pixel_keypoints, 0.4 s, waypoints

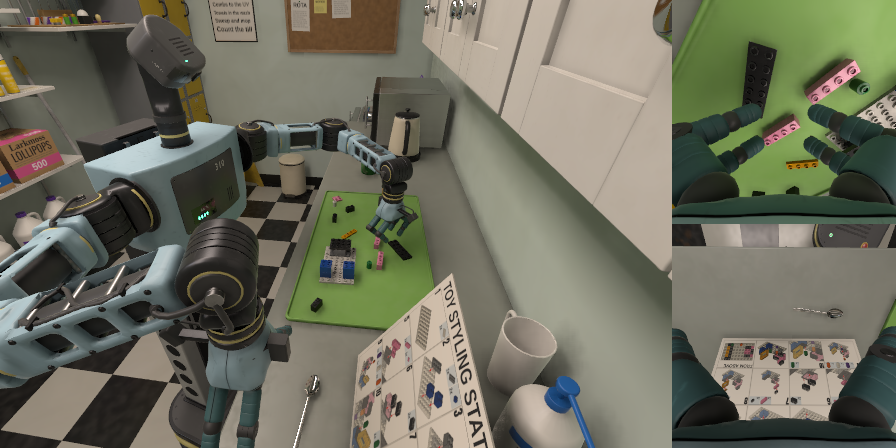R -104 222 415, 0 83 55, 12 -55 83, 112, tips 19 -95 113, 19 94 113, -19 94 113, -19 -94 113. L 159 41 982, -1 83 56, -80 33 -50, 39, tips 19 28 112, 19 -27 112, -19 -27 112, -19 28 112. Base. Camera 636, 0 -83 -55

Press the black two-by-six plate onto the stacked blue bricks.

R403664501400839501434688500i500500500m500500500r500500500 L568478519556530523571524512t500500500i500500500m500501500r500500500 B501499500
